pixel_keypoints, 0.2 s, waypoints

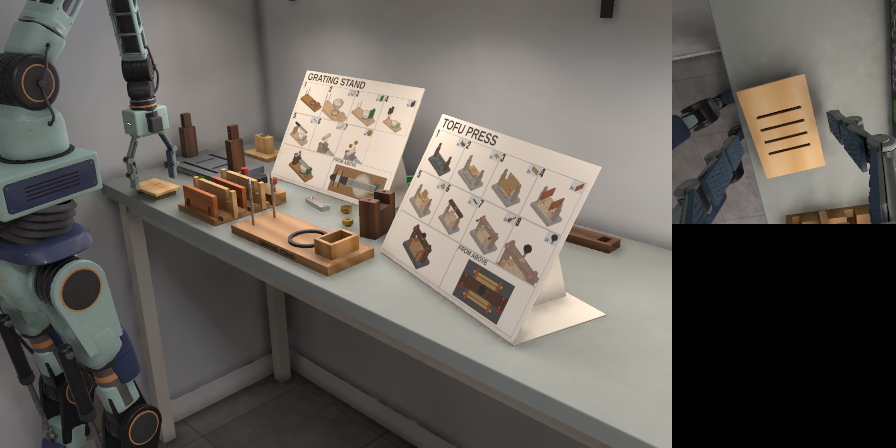R -466 -118 1888, 5 93 37, 68 -30 67, 101. Base. Camera 612, -5 -93 -37

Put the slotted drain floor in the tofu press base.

R313368502299445502339427502
